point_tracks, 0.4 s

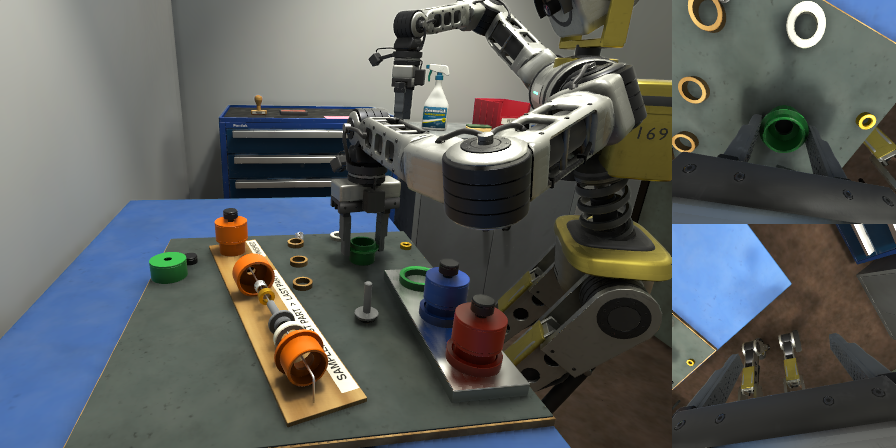R 166 -267 1073, -3 93 35, 31 -33 89, 110. L 48 39 773, -3 94 35, 94 -9 33, 55. Base. Camera 1170, 3 -93 -35
0: (405.7, 64.6, 1.031)
1: (396.8, 118.8, 1.015)
2: (405.6, 113.3, 1.131)
10: (365.2, 179.7, 0.731)
11: (380.7, 242.3, 0.785)
12: (342.1, 247.0, 0.761)
base: (0.000, 0.000, 0.000)

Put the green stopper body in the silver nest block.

10: (379.9, 162.3, 0.694)
11: (393.5, 229.5, 0.747)
12: (356.4, 233.5, 0.724)
